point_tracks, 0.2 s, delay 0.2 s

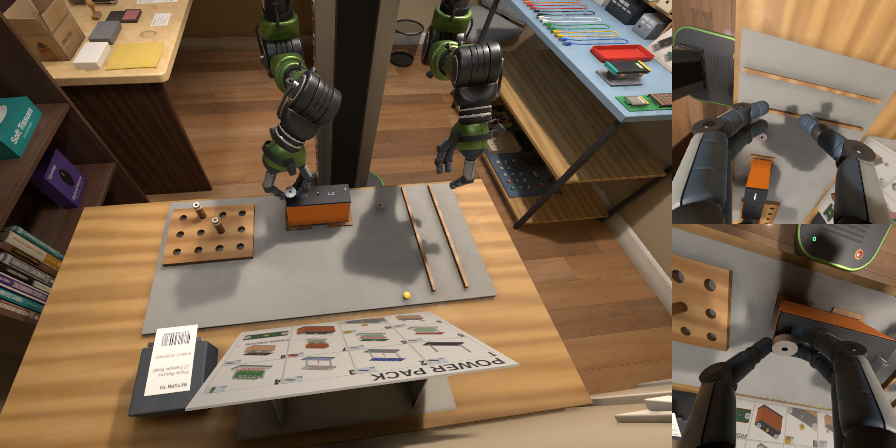R -109 -77 714, -4 54 84, 89 -36 27, 20, tips 0 -20 146, 12 17 147, -12 17 147. L 269 -115 719, -4 55 83, 25 81 -53, 33, tips 0 25 145, 12 -25 147, -12 -24 147. Base. Camera 688, 3 -55 -84
0: (283.2, 152.6, 0.614)
1: (280.8, 193.1, 0.709)
2: (296.5, 187.5, 0.720)
3: (0.000, -0.020, 0.146)
4: (0.012, 0.017, 0.147)
5: (-0.012, 0.017, 0.147)
10: (469.5, 134.0, 0.619)
11: (453.7, 182.6, 0.705)
12: (443.8, 166.4, 0.732)
13: (0.000, 0.025, 0.145)
14: (0.012, -0.025, 0.147)
15: (-0.012, -0.024, 0.147)
base: (0.000, 0.000, 0.000)

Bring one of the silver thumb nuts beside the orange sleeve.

0: (256.6, 146.7, 0.590)
1: (256.3, 190.5, 0.683)
2: (275.8, 182.6, 0.698)
3: (0.000, -0.023, 0.146)
4: (0.012, 0.020, 0.147)
5: (-0.012, 0.022, 0.147)
10: (422.5, 136.7, 0.630)
11: (412.7, 184.1, 0.717)
12: (403.9, 168.0, 0.744)
15: (-0.012, -0.025, 0.147)
